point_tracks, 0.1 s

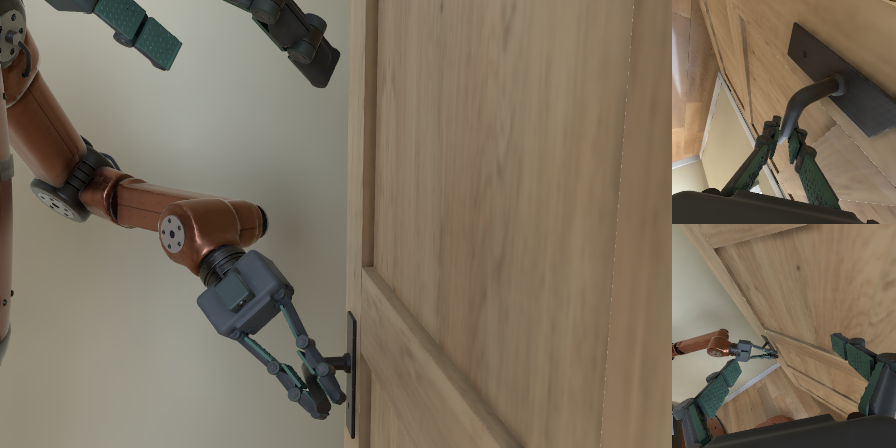R -64 -111 563, 49 40 77, 79 18 -59, 138. L -17 190 902, 59 69 -42, 74 -67 -4, 14. Camera 1368, 1 -98 -18
0: (123.7, -52.3, 0.470)
1: (167.1, 55.7, 0.610)
2: (331.9, 71.4, 0.517)
10: (260.0, 314.9, 0.952)
11: (331.4, 383.9, 0.901)
12: (308.6, 404.2, 0.903)

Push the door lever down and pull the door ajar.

0: (125.7, -51.0, 0.471)
1: (168.6, 56.8, 0.610)
2: (333.6, 72.7, 0.517)
10: (258.1, 315.5, 0.950)
11: (325.2, 388.6, 0.899)
12: (311.1, 401.1, 0.900)
